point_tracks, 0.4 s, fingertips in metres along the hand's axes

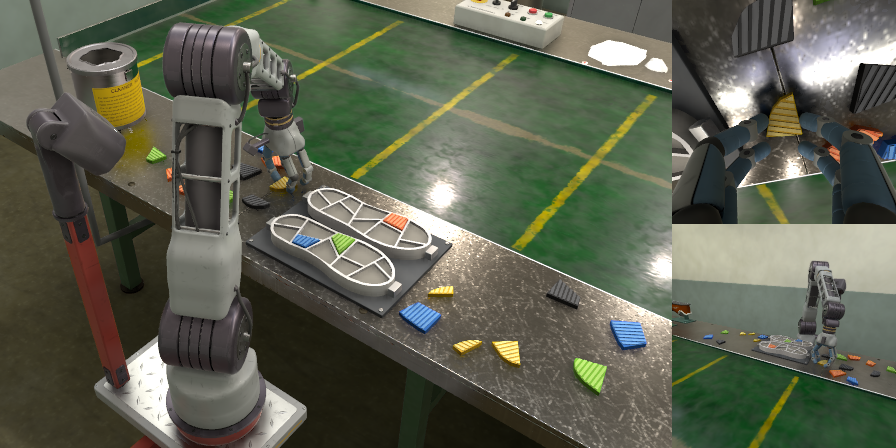R -102 -101 1508, 10 72 69, -63 -49 61, 33, tips 18 -24 147, 18 25 146, -18 24 146, -18 -24 146. Camera 879, 2 -78 -62
0: (280.7, 132.8, 1.426)
1: (296.0, 182.5, 1.492)
2: (281.9, 171.7, 1.524)
3 thumb: (0.018, -0.024, 0.147)
4 index: (0.018, 0.025, 0.146)
5 middle: (-0.018, 0.024, 0.146)
6 ring: (-0.018, -0.024, 0.146)

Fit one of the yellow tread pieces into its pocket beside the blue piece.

0: (281.1, 134.1, 1.428)
1: (294.0, 181.9, 1.499)
2: (284.6, 174.7, 1.520)
3 thumb: (0.018, -0.019, 0.145)
4 index: (0.018, 0.017, 0.144)
5 middle: (-0.018, 0.017, 0.145)
6 ring: (-0.018, -0.017, 0.144)
